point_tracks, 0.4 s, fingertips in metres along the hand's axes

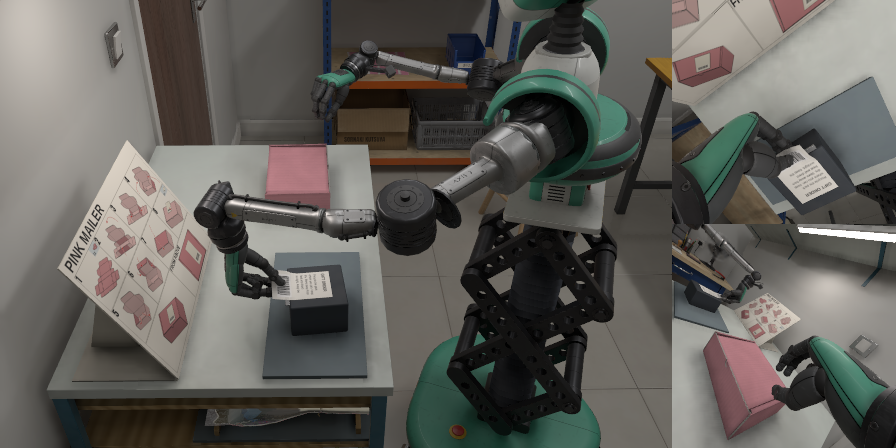R -30 -284 1661, -36 92 13, -53 -9 -84, 20, tips 15 29 125, 24 64 125, 6 65 125, -10 40 66, -22 39 60. L -116 115 1226, 80 42 43, 59 -69 -41, 0, tips 14 -39 125, 24 -51 126, 6 -52 124, -10 -40 60, -21 -39 54. Base. Camera 901, 0 -81 -58
0: (340.3, 70.7, 1.645)
1: (327.8, 116.3, 1.678)
2: (319.4, 112.7, 1.644)
3 thumb: (0.015, 0.029, 0.125)
4 index: (0.024, 0.064, 0.125)
5 middle: (0.006, 0.065, 0.125)
6 ring: (-0.010, 0.040, 0.066)
7 little: (-0.022, 0.039, 0.060)
10: (220.4, 257.9, 1.174)
11: (277.6, 279.4, 1.222)
12: (271.9, 286.2, 1.230)
13 thumb: (0.014, -0.039, 0.125)
14 index: (0.024, -0.051, 0.126)
15 middle: (0.006, -0.052, 0.124)
16 ring: (-0.010, -0.040, 0.060)
17 little: (-0.021, -0.039, 0.054)
base: (0.000, 0.000, 0.000)

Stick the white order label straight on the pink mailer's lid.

0: (340.1, 70.7, 1.645)
1: (327.7, 116.3, 1.678)
2: (319.1, 112.7, 1.644)
3 thumb: (0.015, 0.028, 0.124)
5 middle: (0.006, 0.064, 0.125)
7 little: (-0.021, 0.039, 0.059)
10: (223.7, 238.9, 1.150)
11: (278.2, 266.4, 1.203)
12: (271.5, 272.9, 1.210)
13 thumb: (0.017, -0.059, 0.117)
14 index: (0.021, -0.043, 0.122)
15 middle: (0.006, -0.046, 0.121)
16 ring: (-0.010, -0.041, 0.057)
17 little: (-0.021, -0.040, 0.052)
